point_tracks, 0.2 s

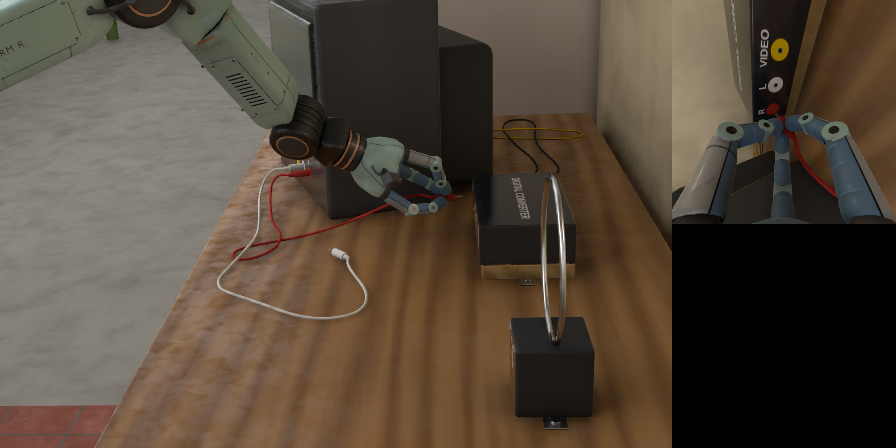R 162 -47 1535, 87 38 30, -48 60 64, 6, tips 0 -10 143, 11 4 144, -11 4 144. Base. Camera 569, -6 -93 -35
0: (373.1, 161.8, 1.499)
1: (444.4, 187.5, 1.527)
2: (435.0, 198.0, 1.544)
3: (0.000, -0.010, 0.143)
4: (0.011, 0.004, 0.144)
5: (-0.011, 0.004, 0.144)
base: (0.000, 0.000, 0.000)

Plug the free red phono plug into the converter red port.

0: (377.2, 161.3, 1.499)
1: (447.3, 188.4, 1.529)
2: (440.2, 196.4, 1.542)
4: (0.004, 0.003, 0.141)
5: (-0.004, 0.002, 0.141)
